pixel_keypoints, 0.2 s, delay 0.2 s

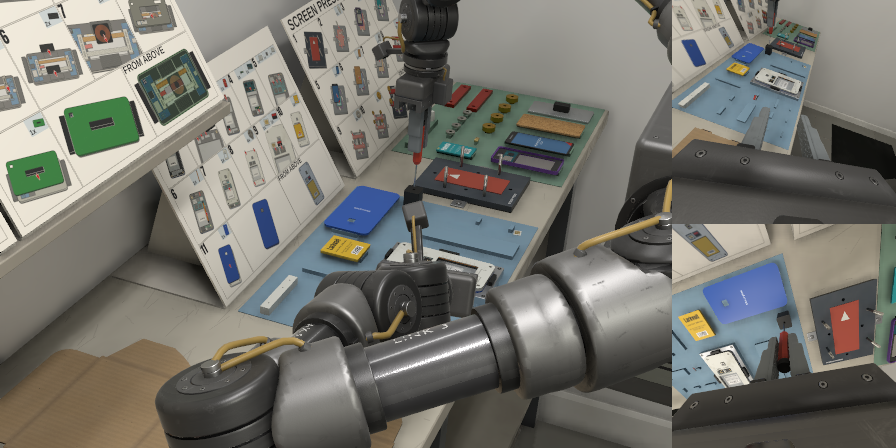R 132 -132 1693, -4 88 48, 46 -41 79, 14. L 119 69 1280, 19 -4 98, 97 14 -18, 40. Base. Camera 823, 4 -87 -49

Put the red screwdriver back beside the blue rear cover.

R585277502577385505582378499 L585598500 B500500500
